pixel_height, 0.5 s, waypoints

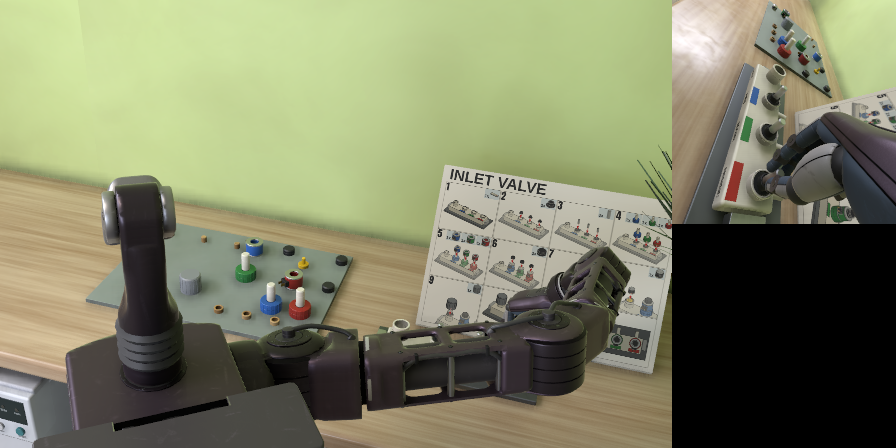R 342 794 986, 0 100 0, -79 0 62, 3, tips 13 31 105, 21 46 106, 6 48 106, -8 35 50, -18 34 46. Base. Camera 877, 2 51 86, 100 -5 0

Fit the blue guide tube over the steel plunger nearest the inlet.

R518339087500500500549t500475499i500526499m500524499r500498503l500499503 B500500501
